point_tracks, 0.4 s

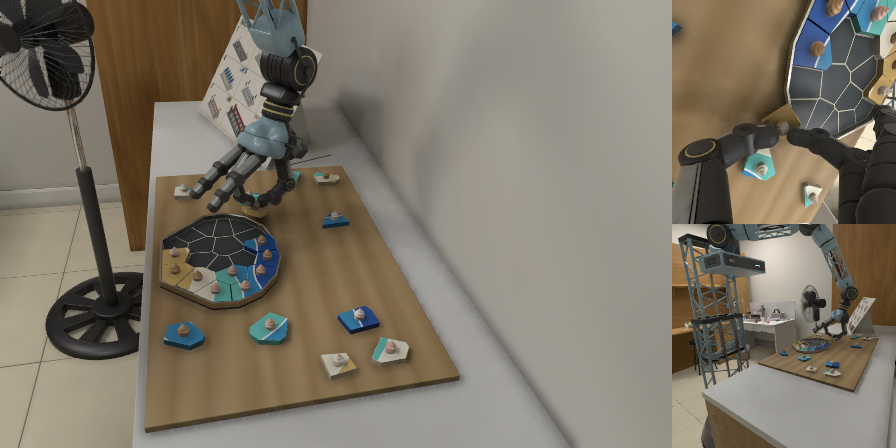R -163 -40 1090, -27 93 25, -72 -2 -69, 8, tips 0 -18 158, 30 111 167, 0 13 160, -30 117 164. Base. Camera 615, 6 -84 -54
0: (268.1, 145.4, 1.060)
1: (259.6, 203.3, 1.100)
2: (248.2, 202.7, 1.081)
3: (0.000, -0.018, 0.158)
4: (0.030, 0.111, 0.167)
5: (0.000, 0.013, 0.160)
6: (-0.030, 0.117, 0.164)
base: (0.000, 0.000, 0.000)

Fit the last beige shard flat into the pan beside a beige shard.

0: (255.3, 137.2, 1.020)
1: (246.2, 196.1, 1.065)
2: (236.8, 195.4, 1.054)
3: (0.000, -0.016, 0.157)
4: (0.030, 0.110, 0.167)
5: (0.000, 0.010, 0.159)
6: (-0.030, 0.114, 0.165)
